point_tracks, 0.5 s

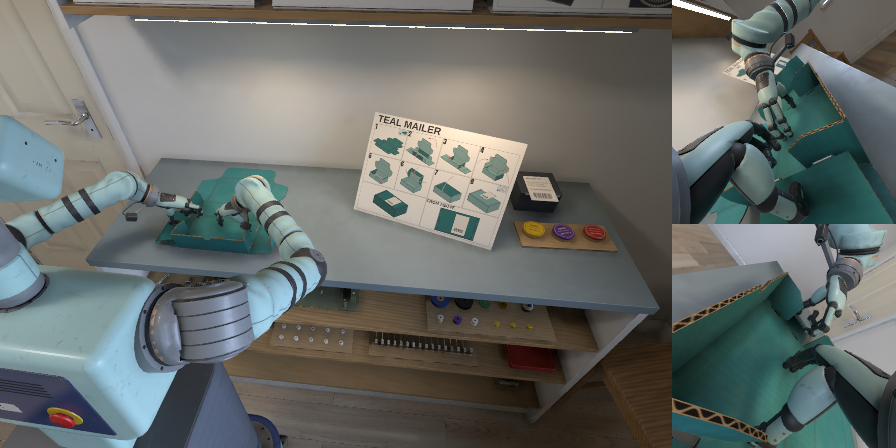R -303 5 1141, 4 57 82, -95 -22 21, 81, tips 14 -8 102, 18 84 105, 3 90 105. L -435 -8 1129, 20 66 72, -95 32 -2, 31, tips 13 -10 91, 13 -69 92, 5 -36 63. Base. Camera 820, -1 -71 -71
0: (222.6, 199.8, 1.043)
1: (249.2, 228.4, 1.131)
2: (219.1, 221.1, 1.152)
3: (0.014, -0.008, 0.102)
4: (0.018, 0.084, 0.105)
5: (0.003, 0.090, 0.105)
10: (167.8, 190.9, 1.043)
11: (180.6, 222.8, 1.129)
12: (196.9, 217.5, 1.130)
13: (0.013, -0.010, 0.091)
14: (0.013, -0.069, 0.092)
15: (0.005, -0.036, 0.063)
base: (0.000, 0.000, 0.000)

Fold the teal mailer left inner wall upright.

0: (223.5, 202.7, 1.052)
1: (248.6, 230.5, 1.140)
2: (222.5, 224.5, 1.159)
3: (0.016, -0.006, 0.102)
4: (0.020, 0.073, 0.107)
5: (0.004, 0.091, 0.105)
10: (168.7, 191.3, 1.046)
11: (181.4, 223.1, 1.131)
12: (197.5, 217.9, 1.132)
13: (0.014, -0.010, 0.090)
15: (0.005, -0.036, 0.062)
